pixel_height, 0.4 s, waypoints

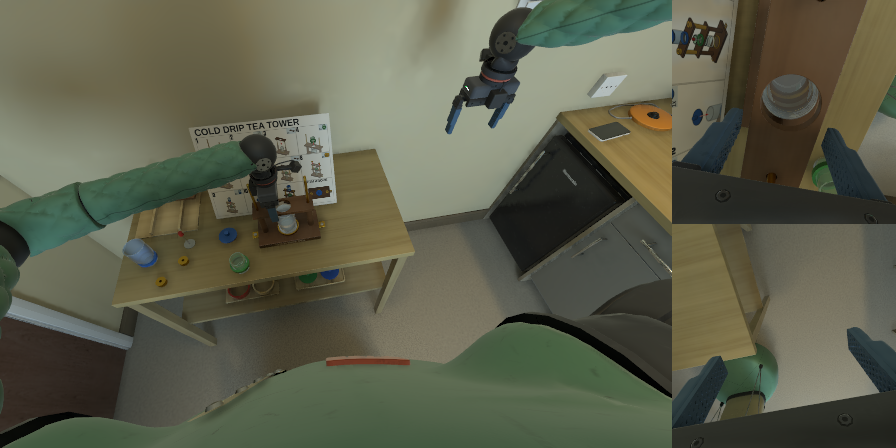R 348 468 608, 0 100 0, 98 0 19, 110. L -184 669 497, 0 100 0, 19 0 -98, 73. Base. Camera 807, 0 84 55, 100 0 0

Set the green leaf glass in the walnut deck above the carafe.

R471124339500500500500 L271202162500501499500 B500500500
